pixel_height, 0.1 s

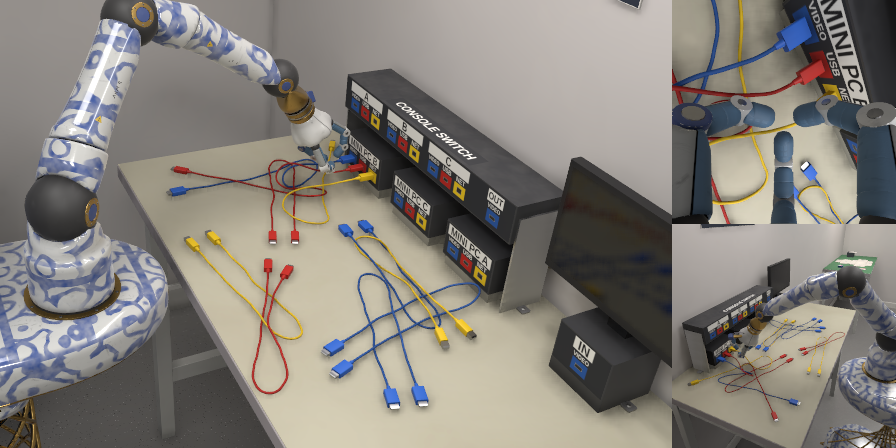R 50 832 1565, 46 84 27, 79 -26 -55, 19, tips 0 -17 133, 16 9 133, -16 9 132. Base. Camera 909, 4 53 84, 100 -7 0

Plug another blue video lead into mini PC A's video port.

R334166089498471501499t500500500i500499500m499501500 B500500500
